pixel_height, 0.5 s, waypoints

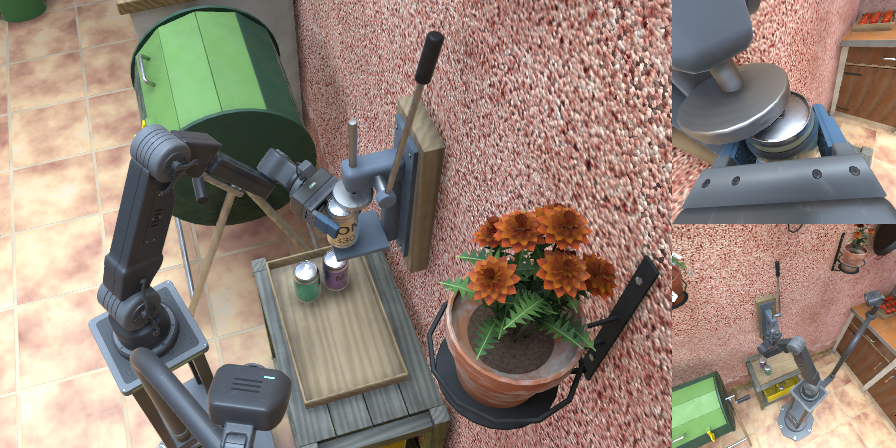R -8 1146 837, 77 17 -62, -63 0 -78, 65. Camera 1593, -2 81 58, 100 2 0

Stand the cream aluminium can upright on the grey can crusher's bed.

R355213438500494500499
